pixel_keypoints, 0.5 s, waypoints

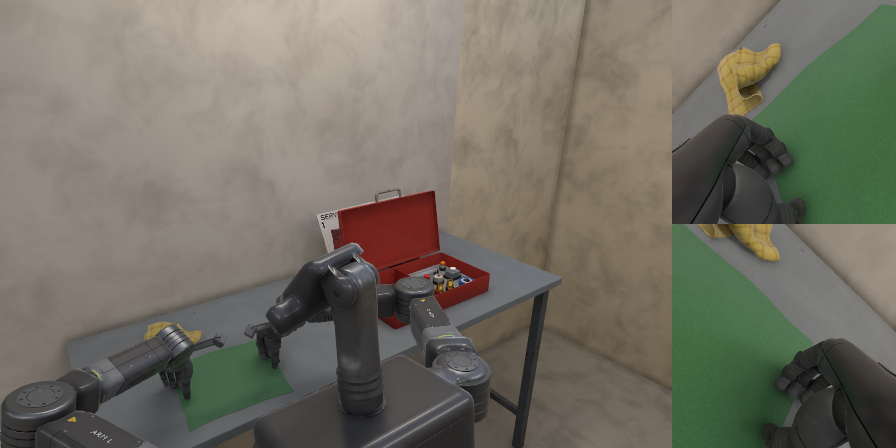R -180 370 1241, 2 94 34, -59 -27 76, 34, tips 15 22 125, 21 72 125, 4 71 125, -13 72 122, -28 74 109. L -375 411 1135, 2 94 34, 41 30 -86, 34, tips 15 -23 124, 21 -71 126, 4 -71 125, -12 -72 122, -28 -73 110. Base. Camera 782, -1 -94 -34

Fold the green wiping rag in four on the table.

R431646500437708503430696497t500506500i500496500m500495500r500495500l500495500 L344685501351755504349738498t500496500i500505500m500505500r500506500l500504500 B500500500
